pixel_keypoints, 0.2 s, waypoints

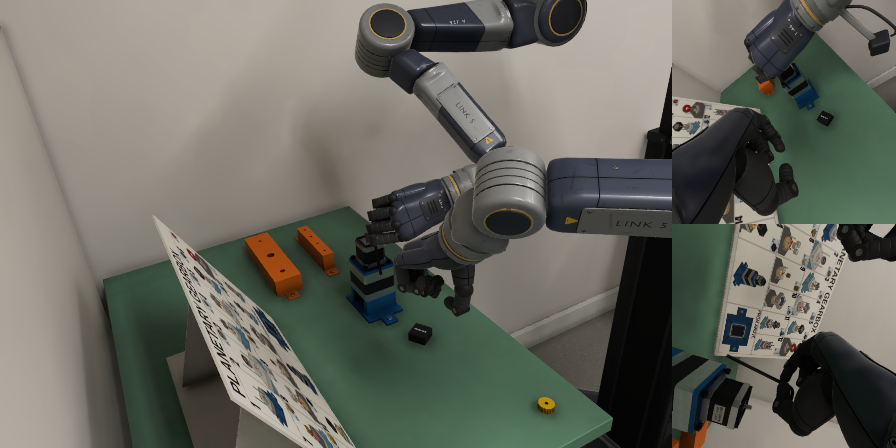R 54 12 878, -75 18 63, -55 37 -75, 0, tips 18 39 106, 19 53 108, 6 44 67, -10 41 59, -21 40 54. L 137 106 700, 9 88 47, 52 37 -77, 7, tips 17 -32 106, 18 -63 108, 7 -43 74, -10 -40 66, -21 -39 59. Base. Camera 607, -9 -88 -47

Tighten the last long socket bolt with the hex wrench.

R592487502527494492521502492t501502499i500498498m500500500r500500500l500500500 L603499500611627498595611503i500501500m500500500r500500500l500500499 B500500500
